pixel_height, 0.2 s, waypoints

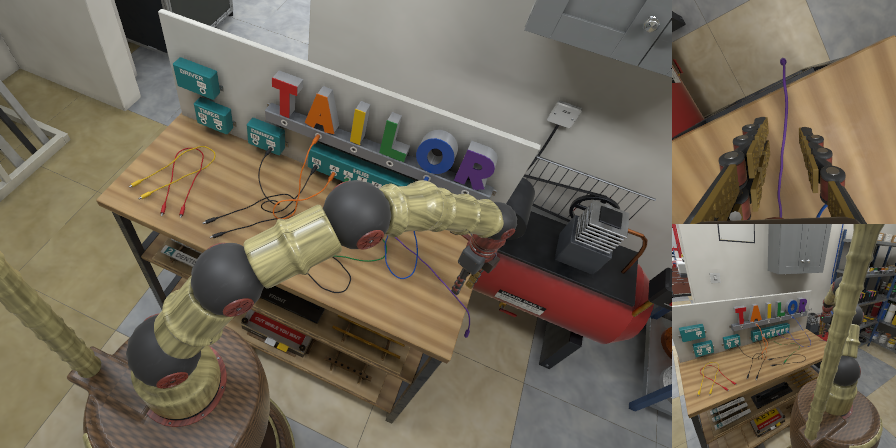R 427 1085 586, 3 100 -3, -73 0 -68, 32. Base. Camera 1164, 7 82 57, 100 -9 0

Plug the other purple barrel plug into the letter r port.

R461285069500504500501 B500500500
